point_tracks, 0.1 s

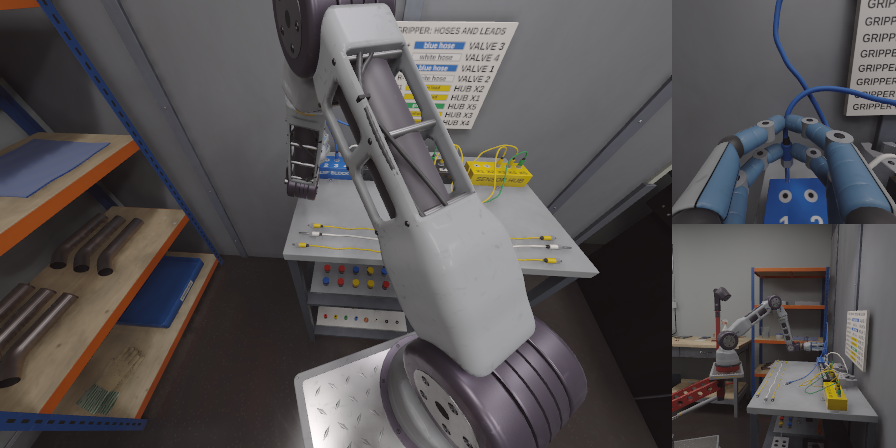R -68 -296 757, 7 -76 64, 100 5 -5, 0, tips 18 -5 147, 18 8 146, -18 14 145, -18 -8 146. Camera 500, 0 -68 -74
0: (309.6, 155.6, 0.679)
1: (311.8, 135.4, 0.757)
2: (317.7, 135.6, 0.756)
3: (0.018, -0.005, 0.147)
4: (0.018, 0.008, 0.146)
5: (-0.018, 0.014, 0.145)
6: (-0.018, -0.008, 0.146)

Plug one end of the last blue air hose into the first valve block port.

0: (308.8, 157.9, 0.686)
1: (311.0, 137.6, 0.764)
2: (316.9, 137.8, 0.763)
3: (0.018, 0.025, 0.126)
4: (0.018, -0.032, 0.117)
5: (-0.018, -0.026, 0.119)
6: (-0.018, 0.031, 0.117)
